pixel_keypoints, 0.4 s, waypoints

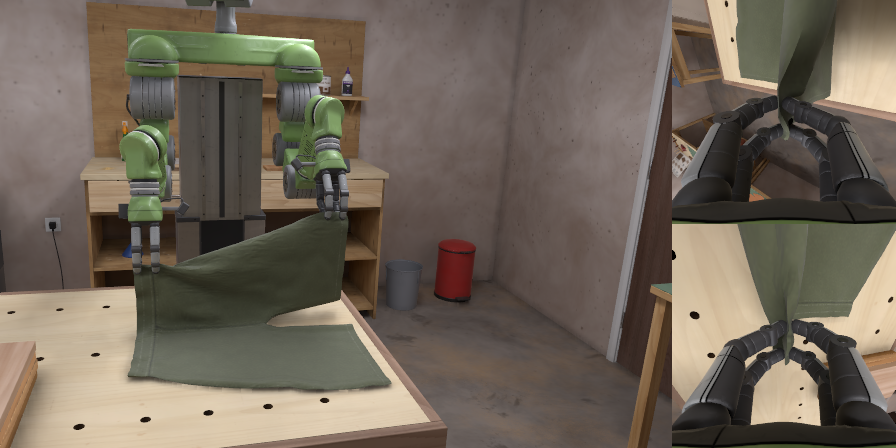R -401 90 1274, 1 100 4, 27 4 -96, 1, tips 18 -3 147, 18 14 147, -18 11 147, -18 -6 146. L -5 -20 1377, 9 97 -23, -26 25 93, 1, tips 18 5 145, 18 -12 146, -18 -5 146, -18 11 144. Base. Camera 1478, 5 -97 -25

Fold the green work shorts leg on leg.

R309483471310568472310570477t500534474i500452463m500452462r500544463 L499416458504494456505492460t500470479i500545465m500543464r500459470 B500501500
